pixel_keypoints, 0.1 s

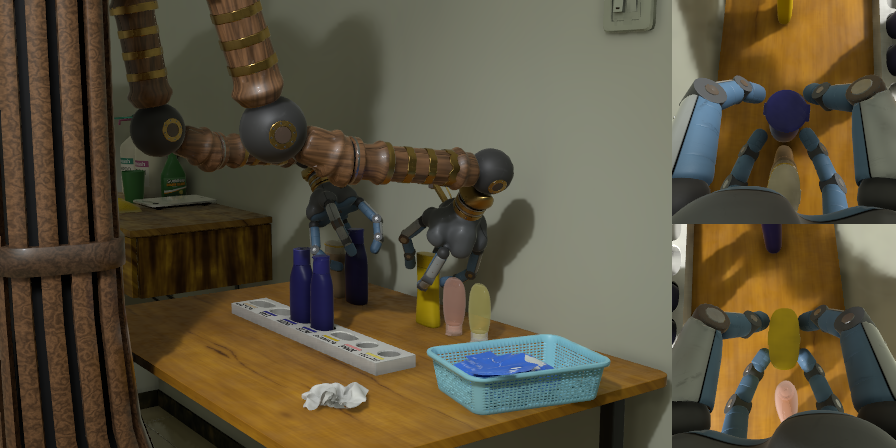R 184 93 1884, -32 66 68, 88 47 -4, 54, tips 0 -37 179, 35 0 179, 0 36 179, -36 0 179. L 43 68 2083, 38 84 -39, -25 -32 -91, 71, tips 0 44 179, 43 0 179, 0 -46 178, -43 0 179. Camera 495, -1 -99 -15

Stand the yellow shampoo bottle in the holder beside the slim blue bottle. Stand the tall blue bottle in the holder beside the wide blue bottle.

R616511500578559500606581500t500506500i494500500m500494500r506500500 L498480500514540502522556499t500496500i495500500m500504500r505500500
